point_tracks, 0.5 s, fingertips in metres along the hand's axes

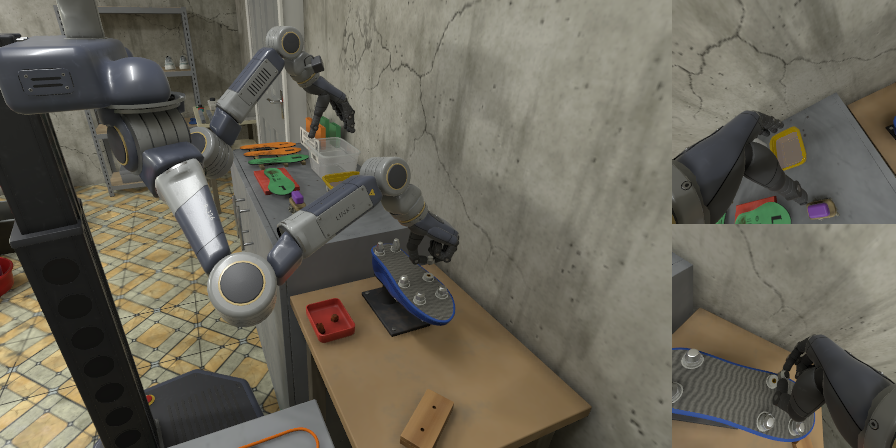R 194 84 786, 0 89 47, 98 -9 16, 5, tips 18 33 106, 18 60 108, 6 45 63, -10 43 56, -22 42 51. L -10 -240 984, 0 89 47, -86 24 -46, 96, tips 15 12 123, 21 -106 124, 4 -106 125, -13 -107 122, -28 -104 102. Base. Camera 608, 0 -89 -47
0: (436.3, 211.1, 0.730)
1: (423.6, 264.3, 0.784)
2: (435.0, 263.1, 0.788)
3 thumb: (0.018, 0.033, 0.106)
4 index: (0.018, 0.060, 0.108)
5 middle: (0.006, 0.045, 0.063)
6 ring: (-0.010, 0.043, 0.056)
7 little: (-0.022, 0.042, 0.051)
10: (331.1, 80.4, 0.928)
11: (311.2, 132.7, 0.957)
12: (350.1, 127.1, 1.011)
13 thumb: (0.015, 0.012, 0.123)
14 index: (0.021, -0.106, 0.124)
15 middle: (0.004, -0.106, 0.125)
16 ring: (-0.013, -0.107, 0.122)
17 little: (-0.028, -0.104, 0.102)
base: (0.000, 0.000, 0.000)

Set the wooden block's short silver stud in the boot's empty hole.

0: (436.1, 217.4, 0.734)
1: (424.4, 269.6, 0.789)
2: (433.9, 269.0, 0.791)
3 thumb: (0.017, 0.036, 0.104)
4 index: (0.019, 0.053, 0.104)
5 middle: (0.006, 0.044, 0.063)
7 little: (-0.021, 0.041, 0.052)
10: (330.9, 80.3, 0.927)
11: (311.0, 132.7, 0.956)
12: (349.9, 127.0, 1.009)
